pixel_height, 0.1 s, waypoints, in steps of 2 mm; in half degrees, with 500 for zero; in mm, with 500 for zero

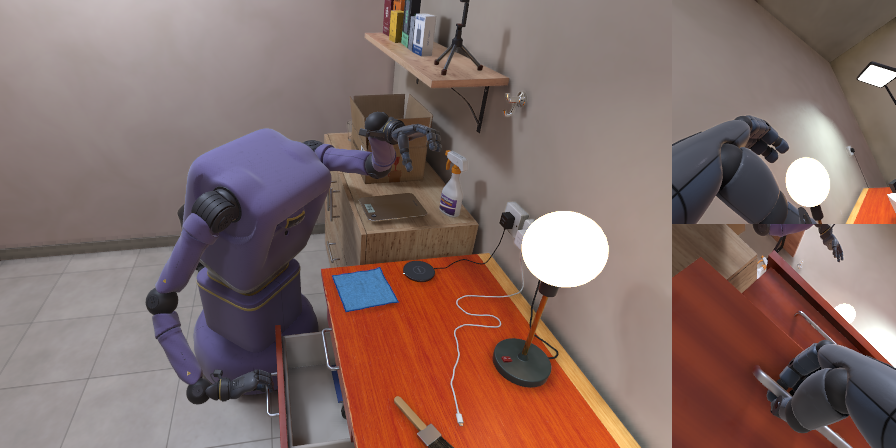R -200 1104 797, 73 67 12, 67 -74 10, 0, tips 17 37 104, 26 44 107, 7 44 107. L 209 402 930, 27 54 -80, -59 75 30, 70, tips 17 3 106, 26 -83 107, 7 -83 107. Camera 1224, 0 54 84, 100 -1 0

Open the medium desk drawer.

R244388060500500500500t503523488i500479487m500487493 L421155411499499501499t500500500i500500500m500499500
